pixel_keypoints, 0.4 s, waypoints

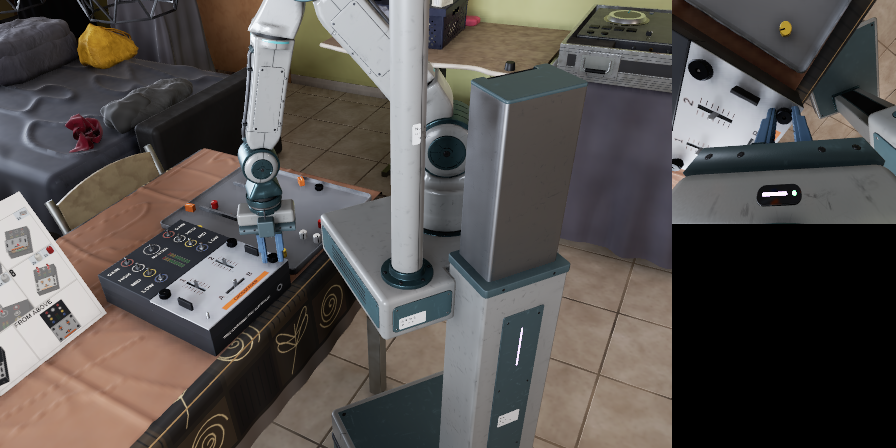R -132 65 1259, 6 83 56, 100 -8 2, 21. Base. Camera 842, -6 -83 -56

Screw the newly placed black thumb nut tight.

R429473499432543505438548494 B500500500
